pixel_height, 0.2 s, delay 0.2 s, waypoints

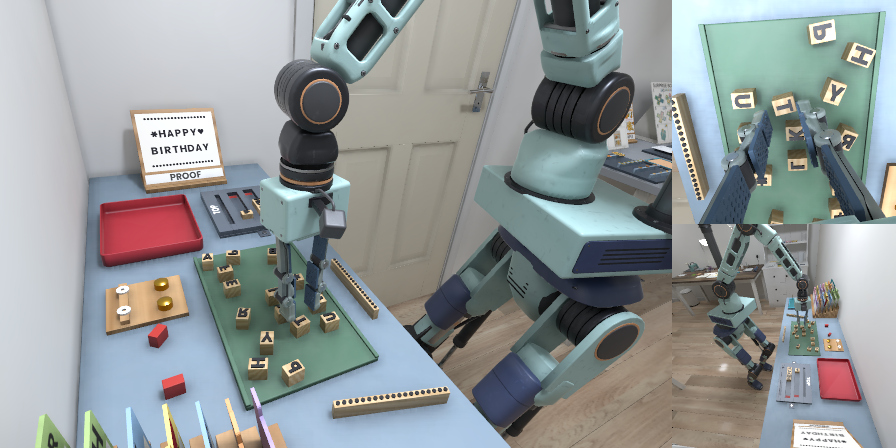R -17 361 423, 1 100 -1, -77 0 -64, 30. Base. Camera 427, 4 48 87, 100 -9 0

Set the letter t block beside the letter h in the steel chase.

R298305053 B500499500
